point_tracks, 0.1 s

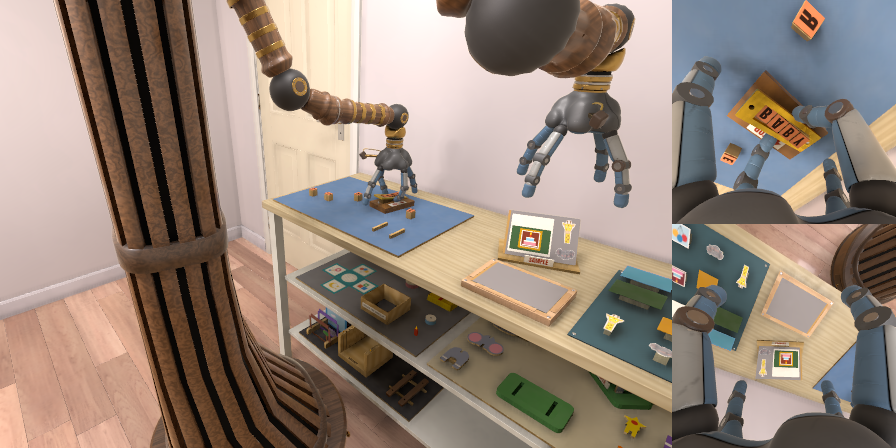R 479 -88 799, 0 91 42, -43 -38 82, 195, tips 0 -110 179, 109 0 179, 0 109 179, -109 0 179. L 203 -105 1412, 0 91 41, -54 -35 77, 39, tips 0 30 178, 116 0 177, 0 -29 178, -115 0 177. Base. Camera 539, -1 -91 -42
0: (580.7, 122.1, 0.749)
1: (619.1, 197.5, 0.710)
2: (522.6, 167.6, 0.887)
3: (0.000, -0.110, 0.179)
4: (0.109, 0.000, 0.179)
5: (0.000, 0.109, 0.179)
6: (-0.109, 0.000, 0.179)
10: (392.3, 162.5, 1.363)
11: (385.1, 192.0, 1.435)
12: (395.6, 196.7, 1.389)
13: (0.000, 0.030, 0.178)
14: (0.116, 0.000, 0.177)
15: (0.000, -0.029, 0.178)
16: (-0.115, 0.000, 0.177)
base: (0.000, 0.000, 0.000)

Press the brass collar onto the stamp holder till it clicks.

0: (580.7, 122.0, 0.749)
1: (619.1, 197.5, 0.710)
2: (522.6, 167.6, 0.887)
10: (392.2, 162.8, 1.362)
11: (386.4, 192.9, 1.429)
12: (394.2, 196.5, 1.395)
13: (0.000, 0.025, 0.176)
15: (0.000, -0.021, 0.175)
